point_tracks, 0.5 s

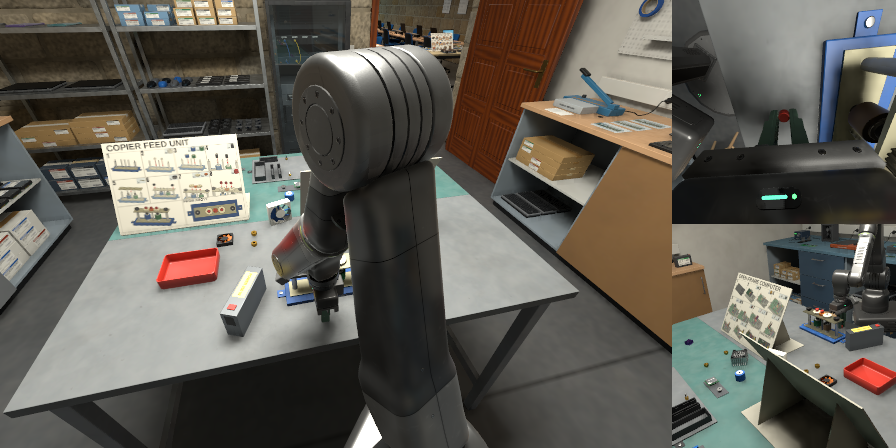R -29 220 716, 0 80 61, -22 -59 78, 15. Base. Camera 625, 0 -80 -61
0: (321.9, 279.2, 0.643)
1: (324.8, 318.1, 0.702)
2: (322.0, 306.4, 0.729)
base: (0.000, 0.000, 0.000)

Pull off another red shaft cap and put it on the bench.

0: (321.3, 274.9, 0.635)
1: (324.8, 316.9, 0.689)
2: (321.1, 300.8, 0.727)
